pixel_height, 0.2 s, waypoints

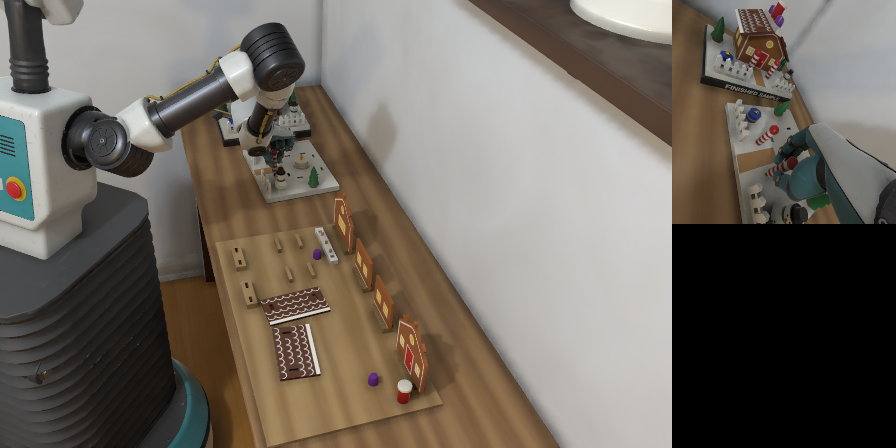R -133 889 1439, 7 100 4, 41 -7 91, 6, tips 15 37 123, 24 58 125, 7 59 125, -10 43 56, -22 42 51. Base. Camera 955, 2 60 80, 100 -3 0

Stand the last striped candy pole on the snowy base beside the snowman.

R273160064499501500494t499506498i499497499m499495498r500500500l500500500 B500500500
